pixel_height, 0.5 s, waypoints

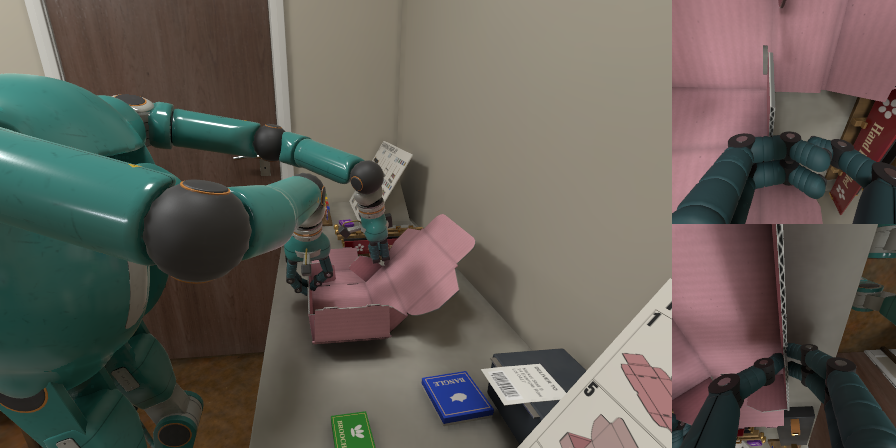R -65 373 663, -3 95 31, -100 0 -9, 0, tips 0 -6 143, 12 7 146, -12 7 146. L 100 380 777, 16 97 19, -12 -18 98, 0, tips 0 31 129, 12 21 97, -12 22 97. Base. Camera 425, -1 33 94, 100 2 0

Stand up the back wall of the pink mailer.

R309288044499500500501t500524485i500478488m500477488 L361264043500500501500t500500500i500500501m500500500 B500500500
